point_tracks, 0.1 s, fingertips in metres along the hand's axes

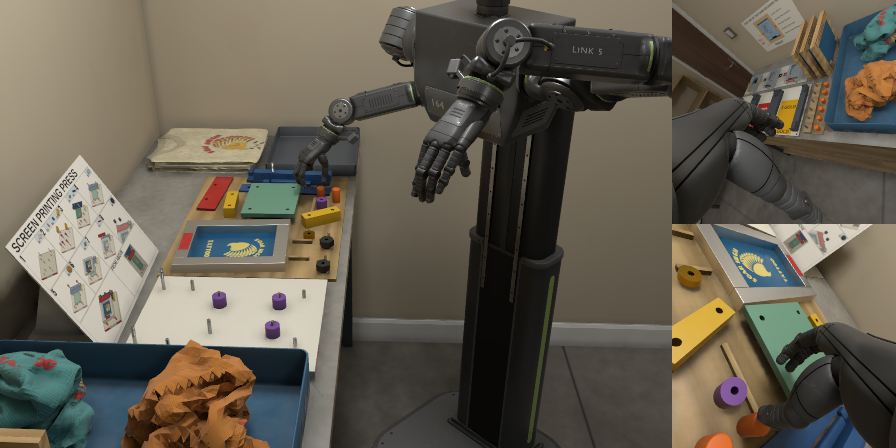R -61 -115 2034, 2 88 48, -91 21 -37, 46, tips 12 10 105, 20 68 105, 6 69 105, -8 34 56, -18 33 50. L 152 -61 1077, 2 87 48, 75 -33 57, 81, tips 13 10 103, 18 -89 104, 3 -90 105, -11 -90 102, -24 -88 86. Base. Camera 962, -2 -88 -48
0: (310.9, 138.6, 1.977)
1: (323.5, 177.9, 2.046)
2: (301.0, 182.6, 2.022)
3 thumb: (0.012, 0.010, 0.105)
4 index: (0.020, 0.068, 0.105)
5 middle: (0.006, 0.069, 0.105)
6 ring: (-0.008, 0.034, 0.056)
7 little: (-0.018, 0.033, 0.050)
10: (445.9, 99.5, 1.019)
11: (465.0, 169.6, 1.105)
12: (417.2, 190.8, 1.048)
13 thumb: (0.013, 0.010, 0.103)
14 index: (0.018, -0.089, 0.104)
15 middle: (0.003, -0.090, 0.105)
16 ring: (-0.011, -0.090, 0.102)
17 little: (-0.024, -0.088, 0.086)
base: (0.000, 0.000, 0.000)

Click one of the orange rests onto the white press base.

0: (318.9, 139.7, 2.003)
1: (331.1, 178.1, 2.073)
2: (309.1, 183.1, 2.049)
3 thumb: (0.012, 0.010, 0.104)
4 index: (0.020, 0.069, 0.105)
5 middle: (0.005, 0.068, 0.105)
6 ring: (-0.008, 0.034, 0.055)
7 little: (-0.018, 0.033, 0.049)
10: (445.7, 99.3, 1.019)
11: (464.8, 169.5, 1.105)
12: (417.1, 190.7, 1.048)
